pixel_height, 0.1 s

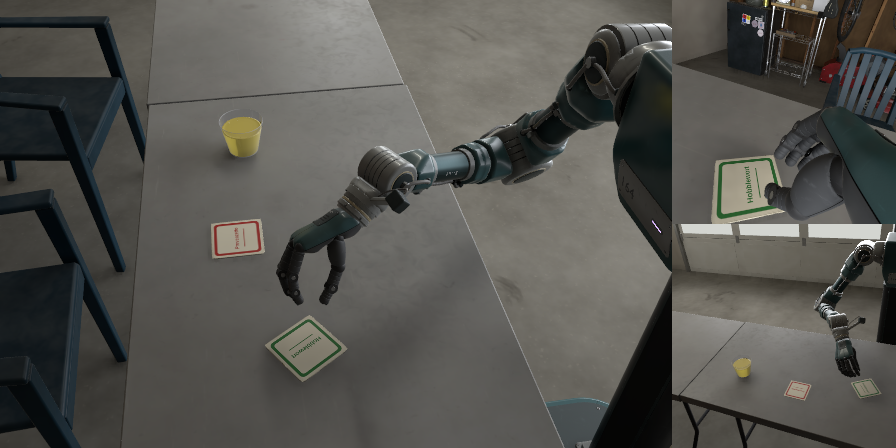R -36 798 708, -11 84 -53, -95 -25 -19, 26, tips 15 26 125, 21 67 125, 4 68 125, -12 68 122, -28 70 109. Camera 871, 0 68 74, 100 0 0

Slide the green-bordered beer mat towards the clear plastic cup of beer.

R310322049500500500501t500500501i500500500m500500500r500500500l500500500
